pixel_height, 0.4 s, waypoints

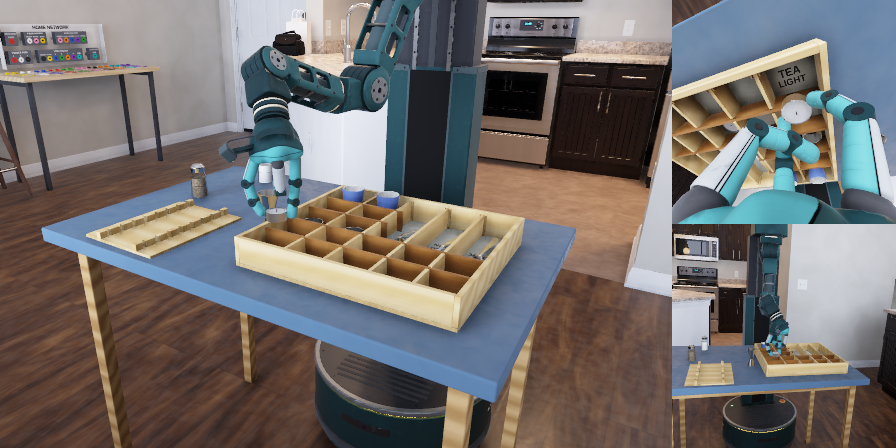R -95 309 870, 6 100 1, -18 0 98, 42, tips 0 29 106, 34 19 153, -17 10 162. Base. Camera 415, 0 36 93, 100 -1 0

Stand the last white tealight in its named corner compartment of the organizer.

R277220091499502500498t500499500i498499500m502500500 B501500500
